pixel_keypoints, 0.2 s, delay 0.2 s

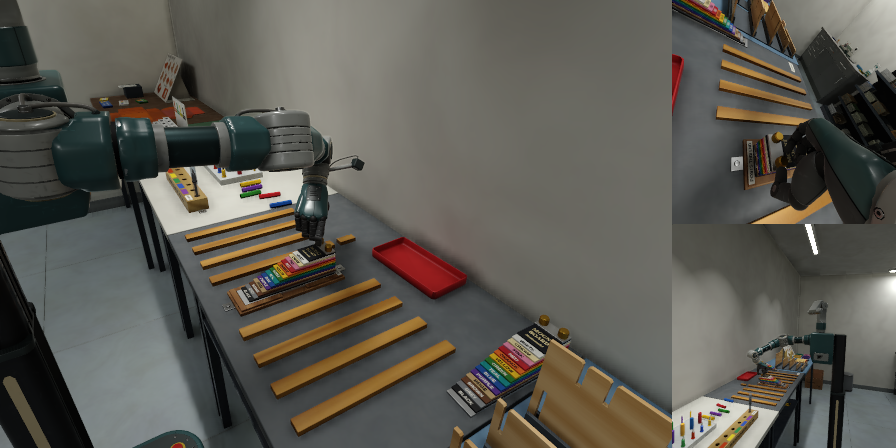R -40 42 1003, -1 89 46, -6 46 -88, 11, tips 17 28 106, 17 66 108, 6 43 74, -10 40 66, -21 39 60. Base. Camera 598, 0 -88 -47

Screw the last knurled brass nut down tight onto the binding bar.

R482457500483520497482528504t500505500i500495500m500501500r500500499l500500500 B500500500
